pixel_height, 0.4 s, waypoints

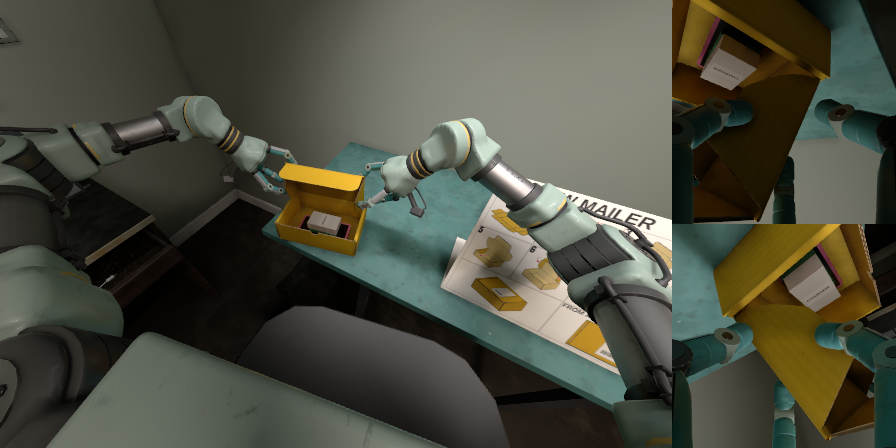R 81 394 442, -57 77 28, -82 -56 -12, 55, tips 0 -35 147, 31 17 146, -30 18 147. L -142 393 508, 62 78 12, -65 42 64, 54, tips 0 35 146, 30 -18 146, -30 -17 146. Base. Head 17 49. Camera 541, 0 76 66, 100 0 0

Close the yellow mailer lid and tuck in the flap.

R363206123524500493499t500501499i499500500m501500500 L283189126520500494499t500500500i501500501m501501500 B500500500
